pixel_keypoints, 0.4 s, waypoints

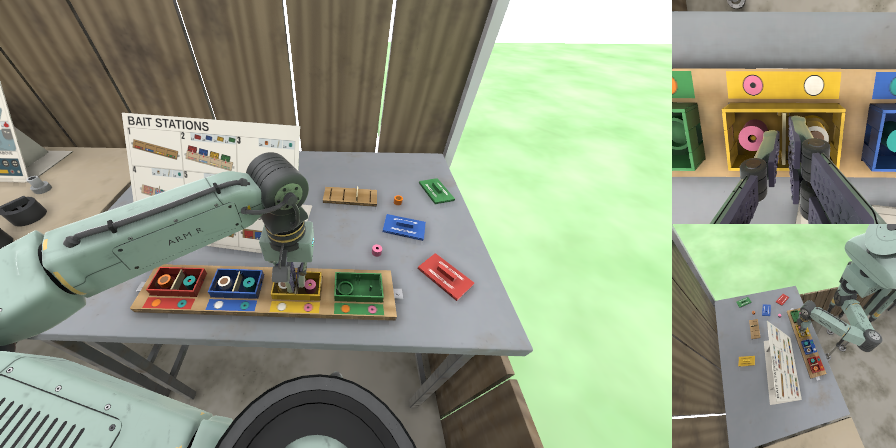R -83 114 550, 0 70 72, -100 -2 2, 8. Base. Camera 523, 0 -70 -72

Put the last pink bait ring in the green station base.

R458499459479563461451558469 B500500500
